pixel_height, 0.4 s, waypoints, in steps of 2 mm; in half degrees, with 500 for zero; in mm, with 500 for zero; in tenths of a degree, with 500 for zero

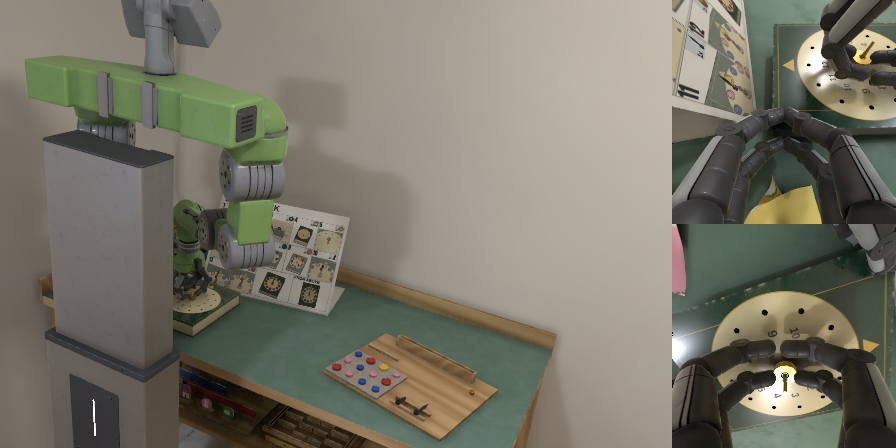R -338 972 1750, 0 100 0, 67 0 74, 3, tips 18 -15 127, 18 5 125, -18 18 130, -18 -16 130. L -363 976 1872, 62 70 -34, -48 1 -87, 0, tips 19 4 146, 18 -5 146, -18 -5 146, -18 5 146. Base. Camera 1816, 4 37 93, 100 -9 0

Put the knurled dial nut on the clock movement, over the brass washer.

R193295421500607500499t500500499i500499499m500485492r500514493 L187277419499500501500t500471481i500540470m500539470r500461470 B500500500
